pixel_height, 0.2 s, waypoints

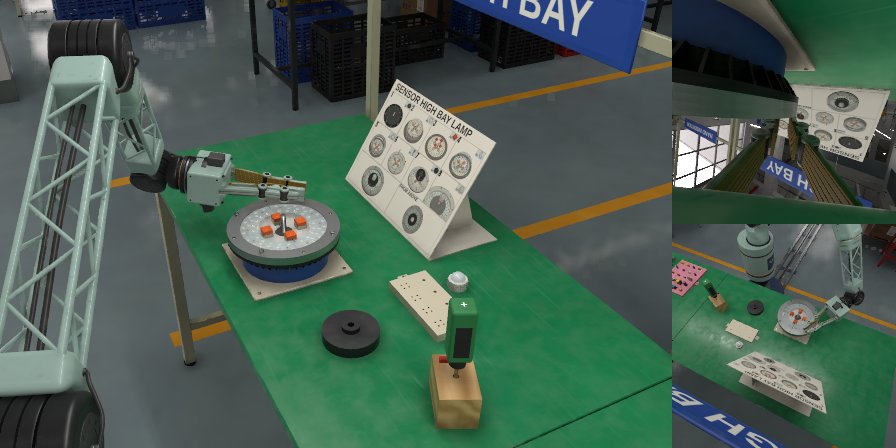R -99 794 1374, 99 12 -8, 8 1 100, 17. Camera 913, 0 54 84, 100 1 0

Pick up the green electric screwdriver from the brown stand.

R295180147502501501500
